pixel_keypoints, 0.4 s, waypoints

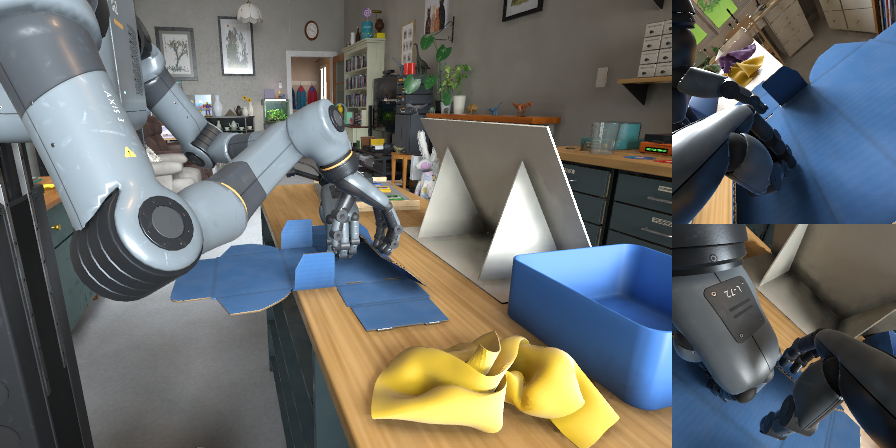R 41 34 756, -12 96 24, 94 3 35, 67, tips 17 5 124, 27 88 125, 6 89 124, -16 89 121. L -4 56 825, 1 96 26, -22 -25 94, 0, tips 13 -45 118, 23 -46 122, 6 -54 121, -13 -51 121. Base. Camera 1096, -1 -96 -27

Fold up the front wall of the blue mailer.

R528437503498534502537537497t500500500i500496500m500498500r500501500 L496460508495546509497551510t508473486i498517491m500508498r500500500 B500500500
